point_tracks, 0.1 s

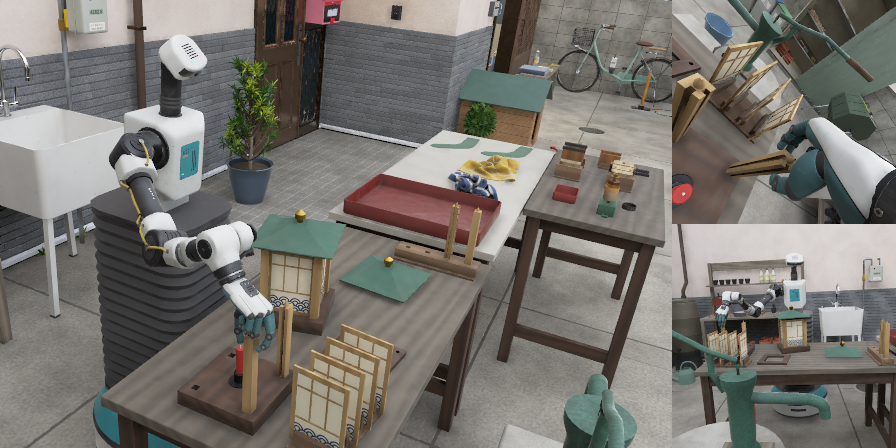R -183 253 1350, -15 96 22, 89 22 -39, 36, tips 15 21 124, 24 72 125, 7 72 125, -10 39 65, -22 39 57. Base. Camera 1758, 8 -91 -40
0: (257.0, 288.0, 1.323)
1: (239.6, 336.4, 1.361)
2: (261.6, 344.1, 1.339)
3: (0.015, 0.021, 0.124)
4: (0.024, 0.072, 0.125)
5: (0.007, 0.072, 0.125)
6: (-0.010, 0.039, 0.065)
7: (-0.022, 0.039, 0.057)
base: (0.000, 0.000, 0.000)

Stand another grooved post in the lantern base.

0: (257.2, 287.9, 1.323)
1: (239.4, 336.2, 1.361)
2: (262.1, 344.2, 1.339)
3: (0.015, 0.019, 0.124)
4: (0.024, 0.075, 0.125)
5: (0.007, 0.075, 0.125)
7: (-0.022, 0.039, 0.058)
